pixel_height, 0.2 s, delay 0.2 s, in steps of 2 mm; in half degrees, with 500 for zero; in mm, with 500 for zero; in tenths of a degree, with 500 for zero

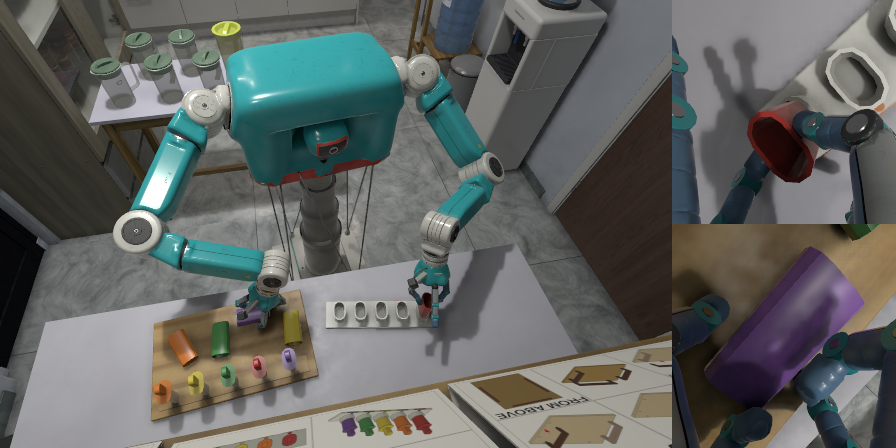R -208 926 367, -33 94 -7, -20 0 98, 56, tips 0 -50 123, 19 0 91, 0 19 123, -19 0 91. L 234 860 362, -1 90 -43, -100 -1 -1, 21, tips 0 17 123, 81 0 120, 0 -18 123, -81 0 120. Base. Camera 1732, 0 82 57, 100 0 0

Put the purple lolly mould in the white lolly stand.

R258308403500500500484t500512500i500500500m500496500r500500500 L426300436500500500486t500488494i504500497m500517491r496500497 B500500500
